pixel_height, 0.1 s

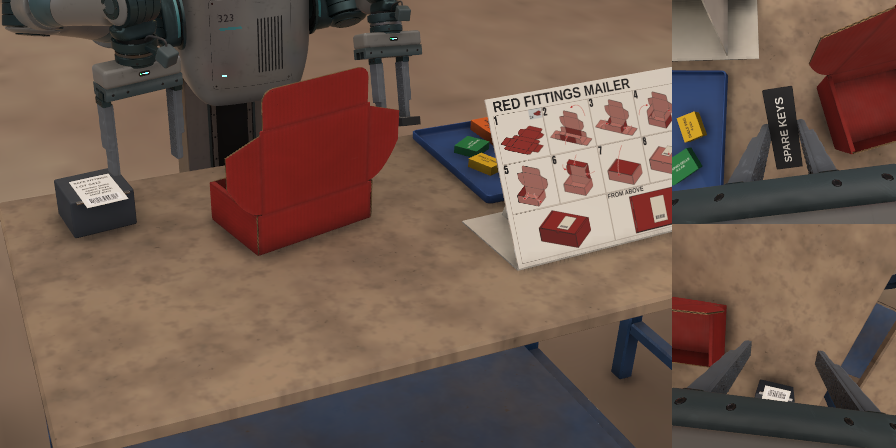R -301 690 1444, 0 100 0, -81 0 -59, 100. L 119 771 1805, 10 92 -37, -87 -10 -48, 41. Base. Camera 917, 0 49 87, 100 -1 0

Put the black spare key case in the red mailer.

R145157227500500500500 L357125144509498504495 B500500500
